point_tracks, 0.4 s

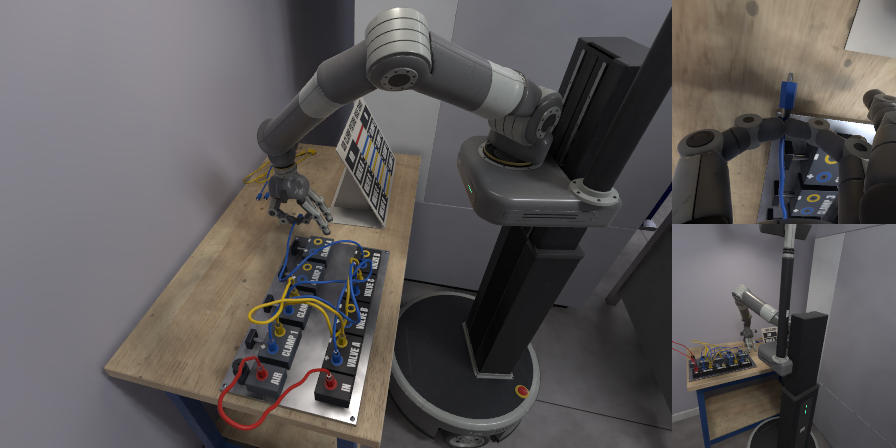R -118 -4 1067, 9 76 64, 99 1 -15, 0, tips 0 -11 157, 30 94 176, 0 9 161, -30 95 176. Base. Camera 747, -2 -76 -65
0: (288.4, 188.4, 0.990)
1: (292.1, 221.6, 1.068)
2: (298.6, 221.6, 1.065)
3: (0.000, -0.011, 0.157)
4: (0.030, 0.094, 0.176)
5: (0.000, 0.009, 0.161)
6: (-0.030, 0.095, 0.176)
base: (0.000, 0.000, 0.000)

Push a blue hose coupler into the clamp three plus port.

0: (284.4, 181.6, 0.970)
1: (291.7, 219.0, 1.034)
2: (298.4, 218.2, 1.032)
3: (0.000, 0.005, 0.146)
5: (0.000, -0.019, 0.140)
6: (-0.030, 0.094, 0.176)
